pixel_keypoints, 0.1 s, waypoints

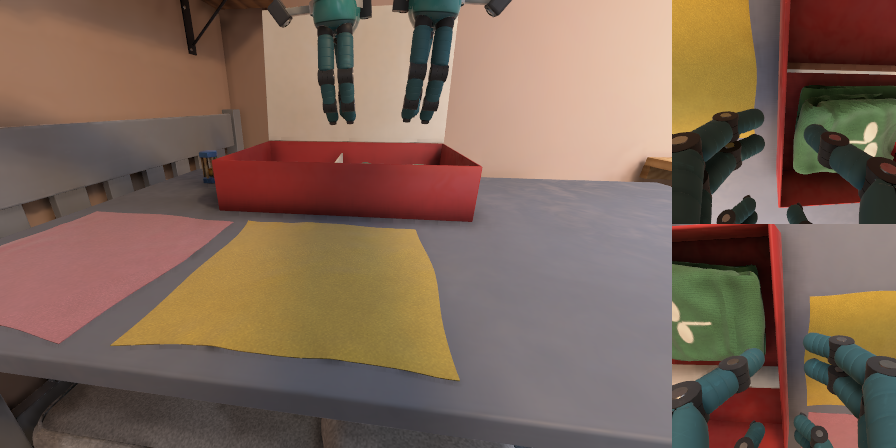R 105 -154 388, -6 88 47, -12 46 -88, 30, tips 0 -24 145, 12 23 147, -12 23 146. L 10 -160 409, 8 89 45, 14 -46 88, 31, tips 0 25 146, 12 -24 146, -12 -23 147. Base. Head 8 22. Camera 966, 0 -93 -38

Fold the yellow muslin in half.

R599145418575324422582329432t500503500i500498500m500498500 L488176468498335460492342474t500497499i500502499m500503499 B500500500 E502499
